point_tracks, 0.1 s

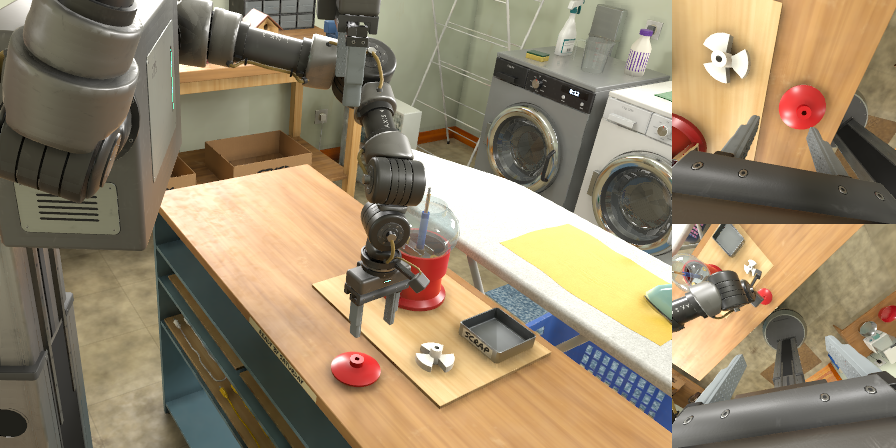R 15 -184 841, -8 87 49, 7 49 -87, 110. L 66 180 1194, -7 87 49, -82 22 -52, 66. Base. Camera 828, 8 -87 -49
0: (355.6, -18.3, 0.782)
1: (342.2, 65.5, 0.897)
2: (351.2, 96.3, 0.784)
10: (378.5, 266.8, 1.136)
11: (352.3, 329.3, 1.172)
12: (389.9, 314.9, 1.217)
base: (0.000, 0.000, 0.000)

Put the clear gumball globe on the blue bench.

0: (355.6, -18.0, 0.783)
1: (342.2, 65.7, 0.898)
2: (351.2, 96.5, 0.785)
10: (393.6, 239.6, 1.141)
11: (365.7, 302.7, 1.176)
12: (404.6, 288.9, 1.224)
